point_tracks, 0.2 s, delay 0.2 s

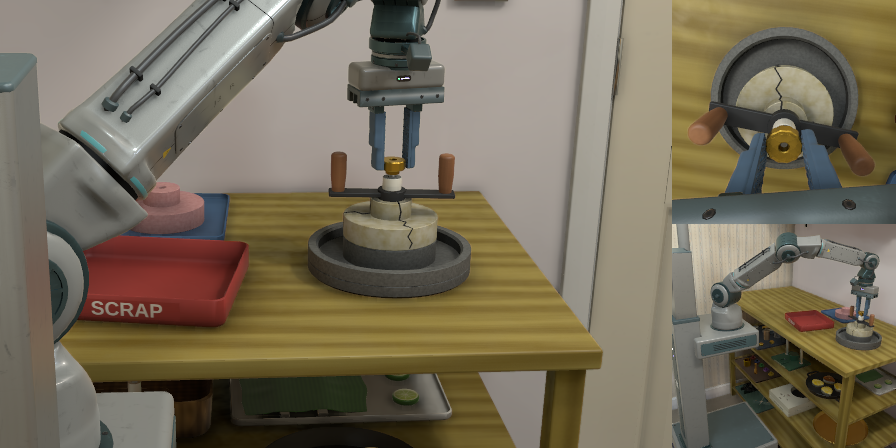R 72 -82 1407, -2 95 32, -95 9 -31, 30. Base. Camera 519, 2 -95 -32
0: (395.8, 62.7, 1.369)
1: (410.8, 156.2, 1.415)
2: (373.5, 158.9, 1.400)
base: (0.000, 0.000, 0.000)

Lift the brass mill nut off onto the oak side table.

0: (396.1, 61.9, 1.369)
1: (394.3, 154.7, 1.417)
2: (390.0, 158.7, 1.399)
